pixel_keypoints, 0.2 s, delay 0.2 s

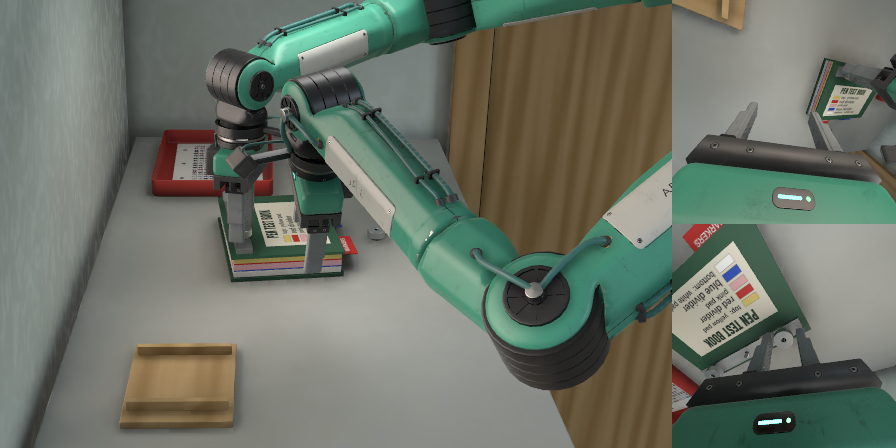R -130 5 1531, -3 92 39, -18 38 -91, 35. L -34 16 1360, -10 70 70, -17 -71 69, 75. Base. Camera 668, 3 -92 -39

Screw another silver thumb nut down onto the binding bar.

R405380500402493500409517500 L479410500465479500477561500 B500500500
